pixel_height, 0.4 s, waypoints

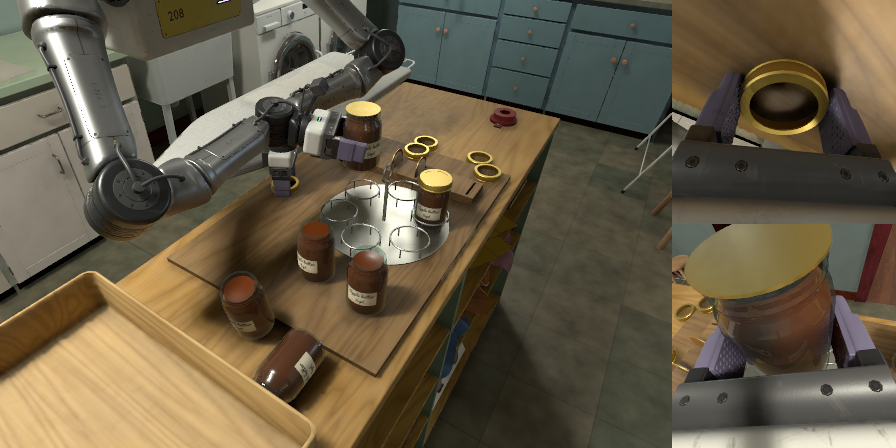R 50 428 789, 97 16 -16, -16 0 -99, 71. L -124 631 954, 0 100 0, -7 0 -100, 69. Base. Camera 658, 0 62 78, 100 0 0

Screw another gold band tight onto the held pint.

R361140232500500500488 L303135165500478500487
